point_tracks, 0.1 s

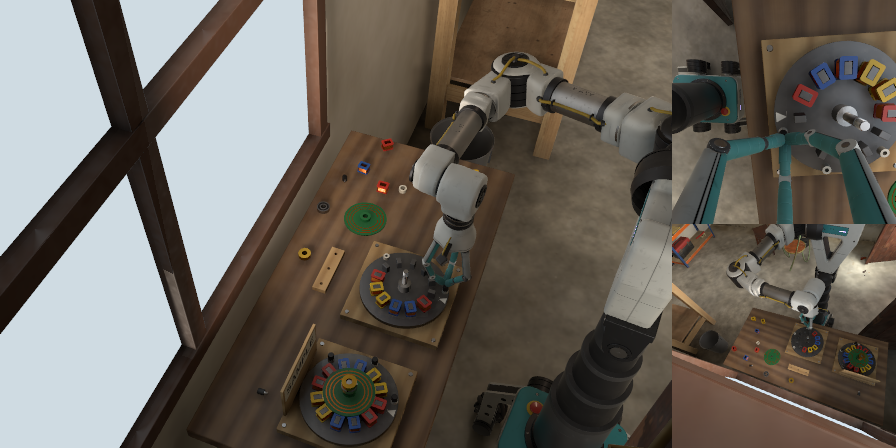R 239 121 1601, 1 64 77, -57 -63 53, 0, tips 0 -4 200, 5 3 200, -4 4 199. Base. Camera 1386, 0 -64 -77
0: (451.9, 245.0, 1.509)
1: (448.5, 282.3, 1.596)
2: (442.5, 276.1, 1.607)
3: (0.000, -0.004, 0.200)
4: (0.005, 0.003, 0.200)
5: (-0.004, 0.004, 0.199)
base: (0.000, 0.000, 0.000)

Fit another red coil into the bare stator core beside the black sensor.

0: (452.4, 242.2, 1.502)
1: (449.0, 279.9, 1.589)
2: (443.0, 273.7, 1.600)
3: (0.000, 0.005, 0.196)
4: (-0.006, -0.003, 0.194)
5: (0.007, -0.004, 0.194)
